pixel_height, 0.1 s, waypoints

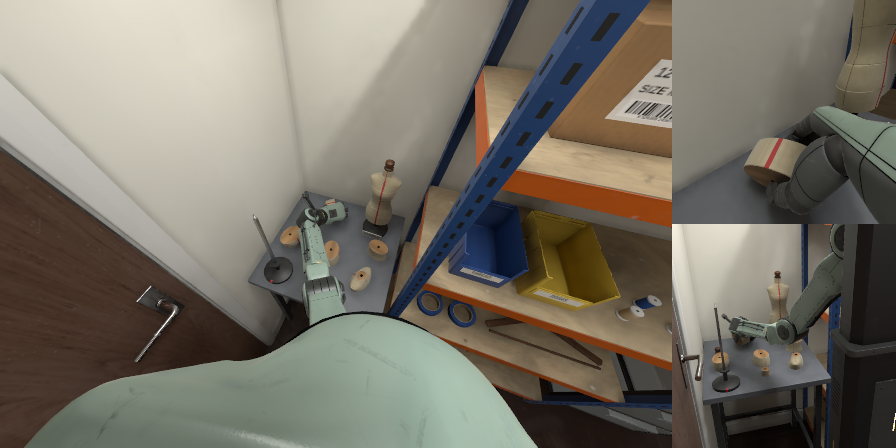R -16 824 718, -10 77 63, 97 -6 23, 40, tips 20 26 148, 27 85 150, 5 86 149, -17 85 146. Base. Head 21 52. Camera 866, 0 79 61, 100 0 0

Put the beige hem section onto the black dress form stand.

R332208050492480476486t502527493i500482495m500494498r501497499 B500500500 E498500
